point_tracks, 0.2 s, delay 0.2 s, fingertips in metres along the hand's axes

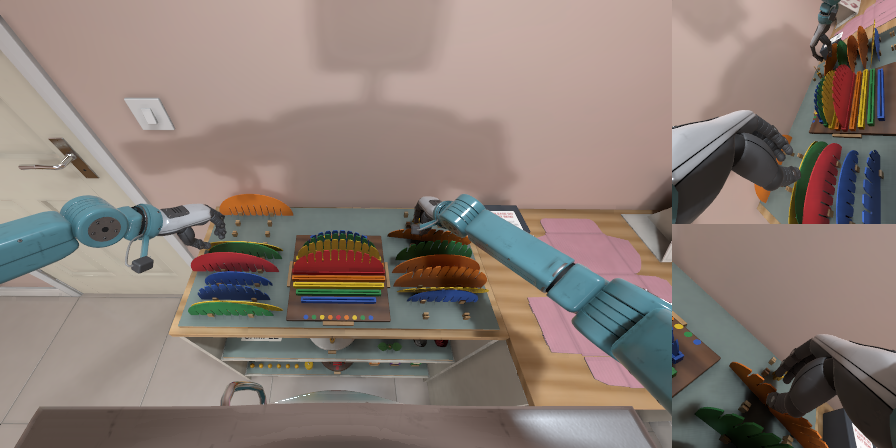R 240 4 770, -1 55 83, -1 -83 55, 26, tips 15 27 124, 21 67 126, 4 67 126. L -283 35 621, 9 52 85, -64 68 -36, 20, tips 15 -29 125, 21 -64 126, 4 -64 125. Base. Head 0 52. Camera 726, 0 -61 -79
0: (432.3, 197.9, 0.670)
1: (420.8, 231.4, 0.757)
2: (417.9, 218.0, 0.783)
3 thumb: (0.015, 0.027, 0.124)
4 index: (0.021, 0.067, 0.126)
5 middle: (0.004, 0.067, 0.126)
10: (182.3, 208.2, 0.519)
11: (204.7, 244.3, 0.614)
12: (218.7, 232.0, 0.628)
13 thumb: (0.015, -0.029, 0.125)
14 index: (0.021, -0.064, 0.126)
15 middle: (0.004, -0.064, 0.125)
base: (0.000, 0.000, 0.000)
head: (-0.001, 0.908)

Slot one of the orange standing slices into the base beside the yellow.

0: (447.5, 194.2, 0.660)
1: (433.7, 227.0, 0.751)
2: (430.9, 213.2, 0.775)
5 middle: (0.004, 0.067, 0.125)
10: (182.3, 208.3, 0.519)
11: (204.7, 244.3, 0.614)
12: (218.8, 232.1, 0.628)
13 thumb: (0.015, -0.029, 0.124)
14 index: (0.021, -0.065, 0.125)
15 middle: (0.004, -0.065, 0.125)
head: (-0.003, 0.907)
